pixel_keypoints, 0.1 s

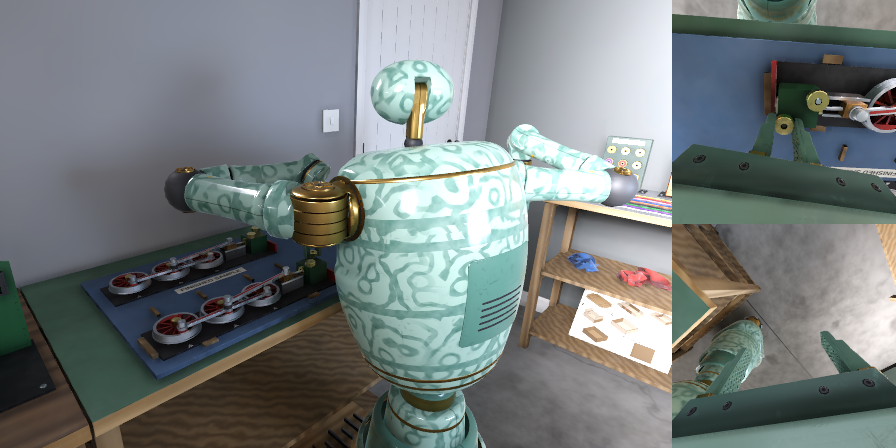R 542 -49 1281, -1 93 36, 94 -12 33, 98. L -61 72 1071, -1 94 33, -82 18 -54, 23. Base. Camera 508, 1 -94 -33

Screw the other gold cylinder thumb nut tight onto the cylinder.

R680418500 L475474500472541509480540490 B500500500
